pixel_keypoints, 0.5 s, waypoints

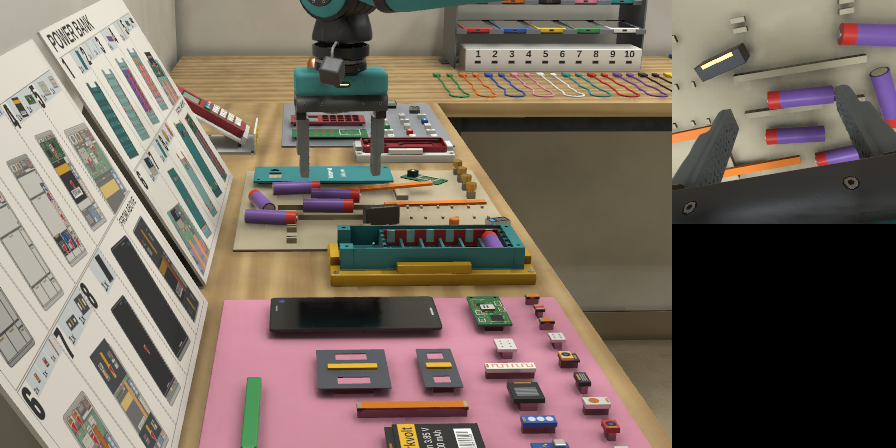R 5 -73 1240, 0 95 31, -99 3 -10, 78. Camera 1208, 1 -95 -31

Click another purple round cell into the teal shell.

R494283514530424510454422519
